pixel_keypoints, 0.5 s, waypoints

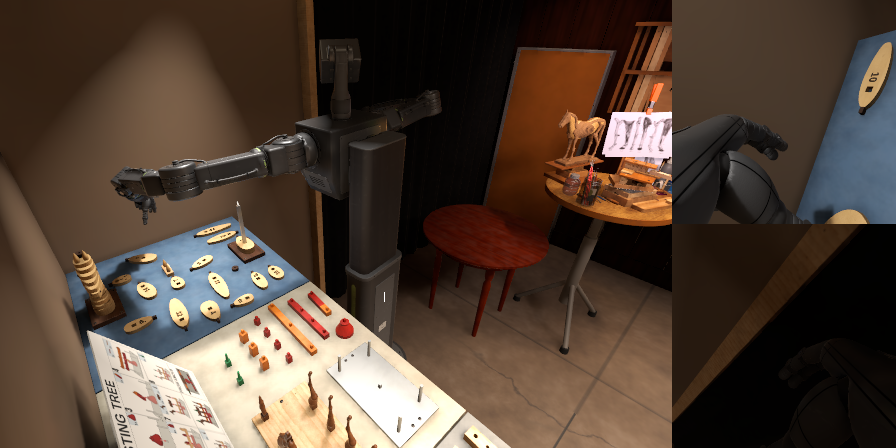R 52 -368 1722, 2 86 51, -84 -27 48, 65, tips 12 0 104, 20 78 105, 6 78 106, -8 34 56, -18 33 50. L -680 -31 1259, -12 87 48, 16 49 -85, 77, tips 13 5 105, 20 -84 106, 6 -84 105, -8 -34 55, -18 -33 50. Base. Camera 789, -2 -86 -51

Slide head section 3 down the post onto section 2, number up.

R509352500518390498501386502t500500500m500500500r500500500l500500500 L293444497293498497296482487t500500500m500500500r500500499l501500499 B500500500
